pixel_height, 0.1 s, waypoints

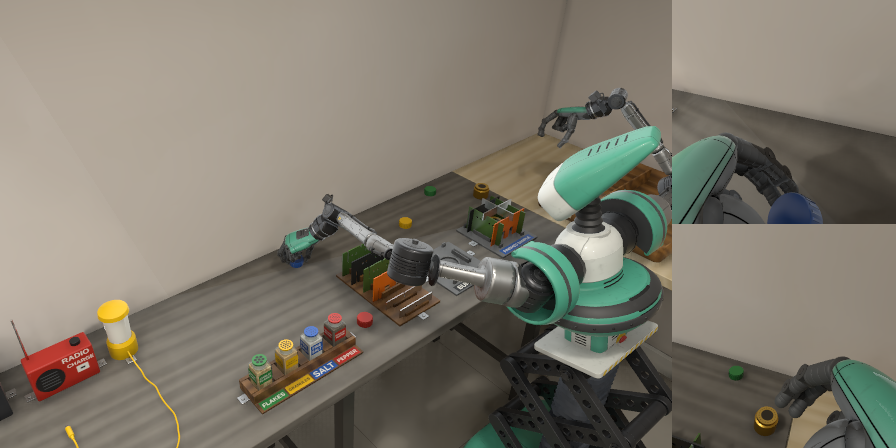R 689 829 1730, -44 88 -17, -57 -13 81, 60, tips 16 9 125, 24 84 125, 6 84 125, -10 41 66, -22 39 59. L -125 1078 1423, -10 98 16, 99 9 7, 36, tips 15 -19 124, 24 -70 125, 6 -70 125, -10 -40 61, -21 -39 55. Base. Camera 1130, 0 56 83, 100 0 0

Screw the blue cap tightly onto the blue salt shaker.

R551137301498500500501t500499500i500499500m500500500r500500500l501500500 L303269062513462497486t503474493i498515496m500513495r500500497l500500498 B500500499
